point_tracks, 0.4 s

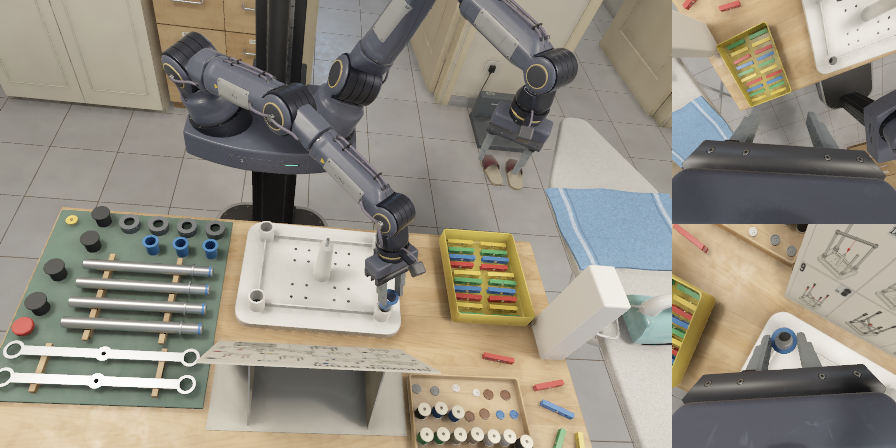R 123 158 1080, 5 80 60, -83 37 -42, 36. L 349 -135 1021, -13 60 79, -89 -42 18, 66. Base. Camera 1061, 13 -60 -79
0: (391.0, 253.0, 1.008)
1: (399.4, 288.1, 1.092)
2: (379.7, 298.9, 1.068)
10: (523.7, 115.8, 0.927)
11: (479.9, 151.8, 1.029)
12: (518.3, 167.8, 1.014)
base: (0.000, 0.000, 0.000)

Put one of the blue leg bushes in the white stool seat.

0: (390.2, 255.0, 1.012)
1: (396.3, 291.1, 1.093)
2: (382.0, 299.0, 1.076)
10: (523.6, 115.7, 0.927)
11: (479.8, 151.7, 1.029)
12: (518.2, 167.7, 1.014)
